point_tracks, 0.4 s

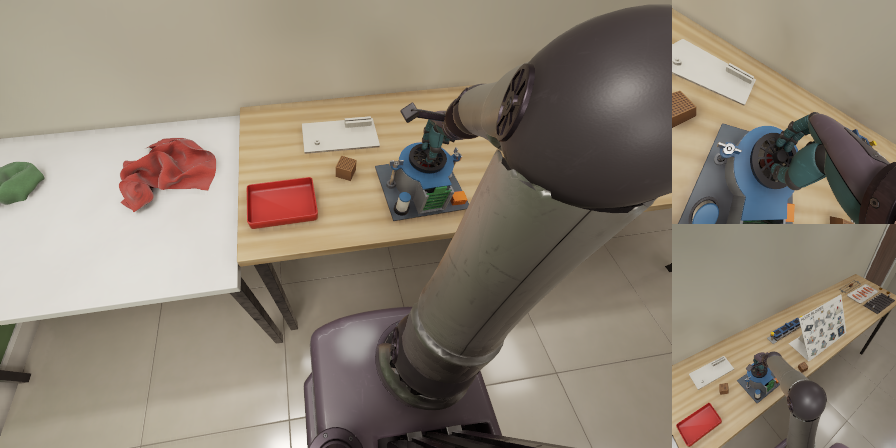R 221 -171 720, -2 52 85, 11 -85 52, 26, tips 15 26 124, 24 67 126, 6 67 125, -10 41 61, -22 40 55. Base. Camera 646, 0 -52 -86
0: (445.1, 107.6, 0.617)
1: (428.9, 157.7, 0.708)
2: (428.0, 143.4, 0.732)
3: (0.015, 0.026, 0.124)
4: (0.024, 0.067, 0.126)
5: (0.006, 0.067, 0.125)
6: (-0.010, 0.041, 0.061)
7: (-0.022, 0.040, 0.055)
base: (0.000, 0.000, 0.000)

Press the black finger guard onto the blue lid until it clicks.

0: (447.0, 102.5, 0.607)
1: (430.6, 158.6, 0.690)
2: (429.0, 135.3, 0.729)
3: (0.015, 0.010, 0.124)
4: (0.024, 0.084, 0.126)
5: (0.006, 0.084, 0.125)
6: (-0.010, 0.041, 0.064)
7: (-0.021, 0.039, 0.060)
